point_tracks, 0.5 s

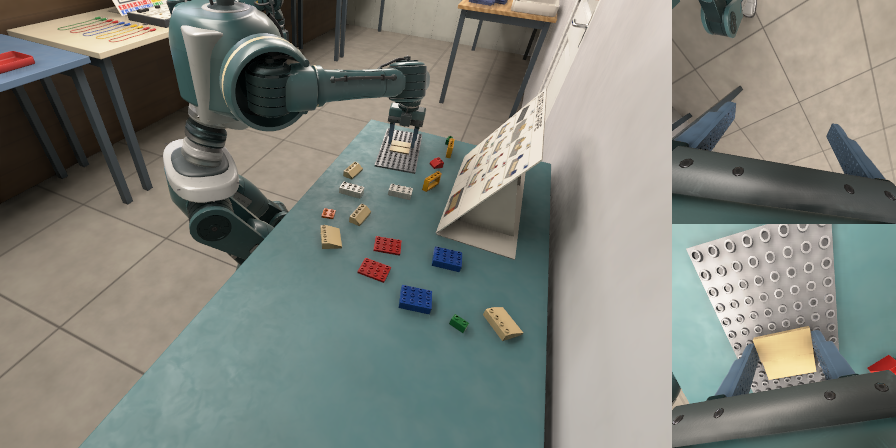R 219 -274 1253, -6 75 66, 97 21 -15, 64. L -217 -582 1372, -5 75 66, -43 -61 66, 110. Base. Camera 632, 5 -75 -66
0: (407.3, 106.7, 1.174)
1: (388.2, 138.8, 1.259)
2: (413.1, 143.2, 1.246)
10: (273.8, 27.9, 1.292)
11: (269.9, 58.1, 1.415)
12: (281.6, 69.8, 1.328)
base: (0.000, 0.000, 0.000)

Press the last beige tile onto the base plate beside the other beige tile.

0: (407.5, 104.5, 1.169)
1: (387.4, 136.7, 1.255)
2: (414.5, 141.4, 1.241)
10: (273.8, 27.9, 1.292)
11: (270.0, 58.1, 1.415)
12: (281.6, 69.8, 1.328)
